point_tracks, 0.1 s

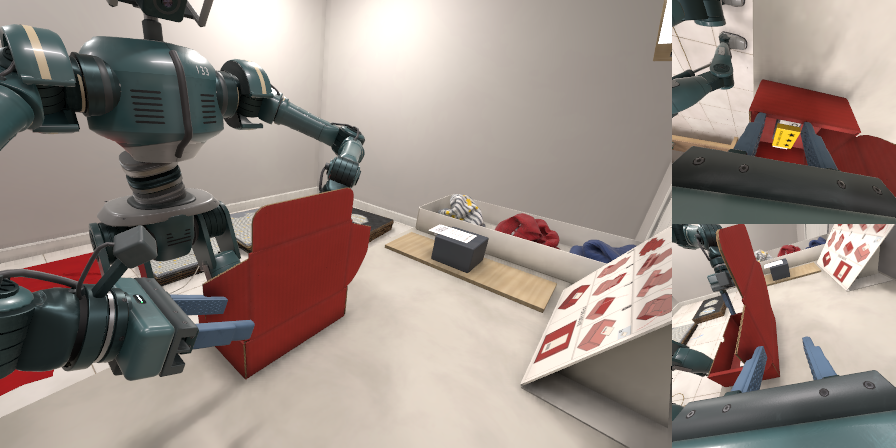R -131 113 381, 59 18 78, 72 30 -62, 51. L -57 82 695, -36 93 3, 72 30 -62, 50. Base. Camera 1223, 7 -93 -37
0: (114.1, 322.8, 0.287)
1: (213.2, 302.8, 0.403)
2: (243.3, 331.3, 0.359)
10: (328.4, 209.3, 0.691)
11: (320.2, 266.1, 0.673)
12: (298.8, 254.4, 0.717)
base: (0.000, 0.000, 0.000)

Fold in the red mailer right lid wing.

0: (114.6, 324.6, 0.286)
1: (213.8, 304.0, 0.402)
2: (244.0, 332.8, 0.358)
10: (328.2, 212.4, 0.694)
11: (320.1, 269.1, 0.677)
12: (298.7, 257.0, 0.721)
